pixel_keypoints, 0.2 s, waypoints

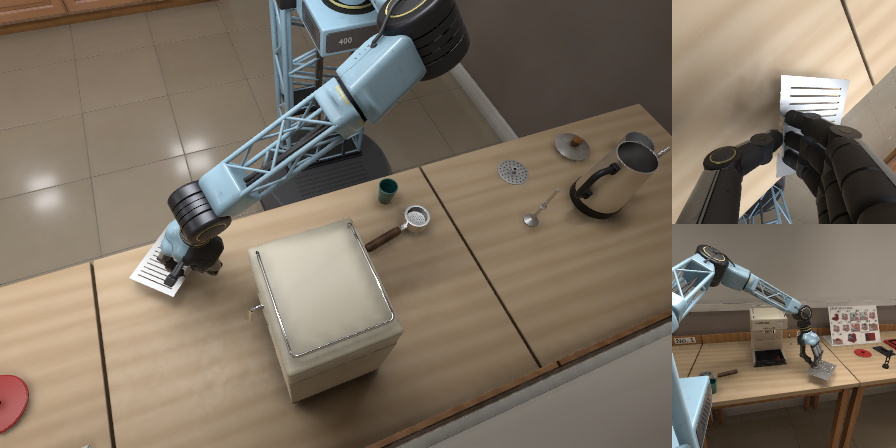R -326 85 949, -35 38 86, -86 -49 -13, 0, tips 0 -13 175, 30 9 178, 0 9 178, -30 9 178. Base. Camera 958, 6 -51 -86

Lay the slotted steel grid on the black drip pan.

R372506514369543508360539505t500513494i500492496m500494497r500492496 B500500500
